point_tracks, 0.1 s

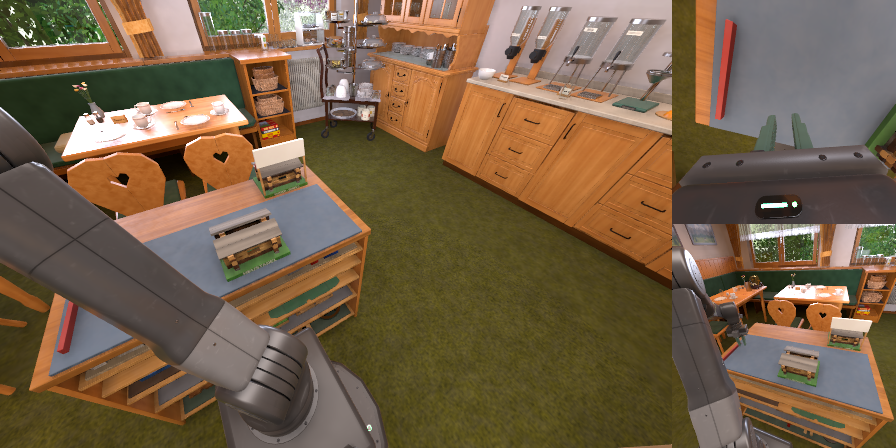R -599 141 597, 1 70 71, 58 -58 57, 22. Base. Camera 1402, 0 -72 -70
0: (59.9, 248.9, 0.512)
1: (90.2, 284.4, 0.586)
2: (109.0, 272.6, 0.609)
base: (0.000, 0.000, 0.000)

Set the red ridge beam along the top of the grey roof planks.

0: (35.9, 258.3, 0.504)
1: (68.5, 292.7, 0.578)
2: (89.3, 282.1, 0.599)
